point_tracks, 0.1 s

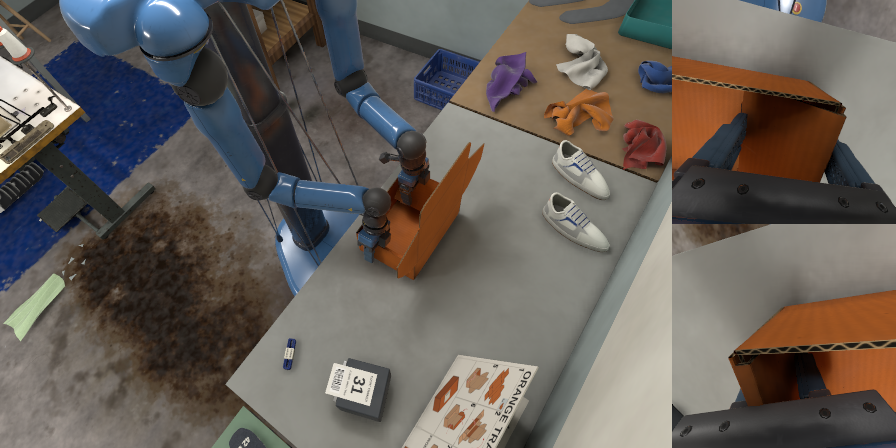R 109 89 1310, 2 65 76, 60 -61 51, 27. L 243 -107 1357, 20 45 87, 57 -78 27, 84. Base. Camera 2030, -15 -50 -85
0: (373.6, 226.9, 1.219)
1: (367.2, 258.2, 1.298)
2: (376.1, 247.8, 1.322)
10: (412.4, 166.3, 1.252)
11: (422.8, 175.6, 1.371)
12: (405.2, 201.1, 1.343)
base: (0.000, 0.000, 0.000)

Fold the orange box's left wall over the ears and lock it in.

0: (374.3, 226.6, 1.225)
1: (367.8, 257.9, 1.302)
2: (375.7, 249.0, 1.325)
10: (412.7, 168.0, 1.258)
11: (423.7, 175.7, 1.376)
12: (406.3, 201.7, 1.351)
